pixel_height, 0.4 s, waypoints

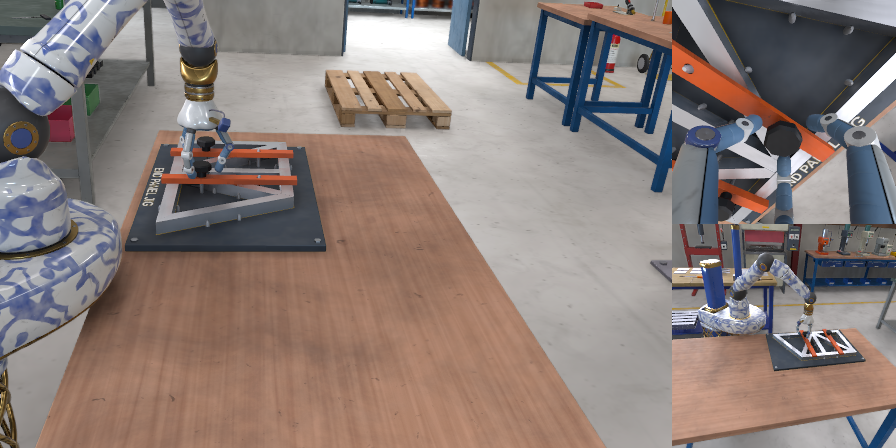R -258 528 1401, 0 100 0, -98 0 -22, 58, tips 0 -37 147, 32 19 147, -32 19 147. Base. Camera 604, 2 42 91, 100 -6 0

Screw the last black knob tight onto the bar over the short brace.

R200165076501473500501t500500500i500500500m500500500
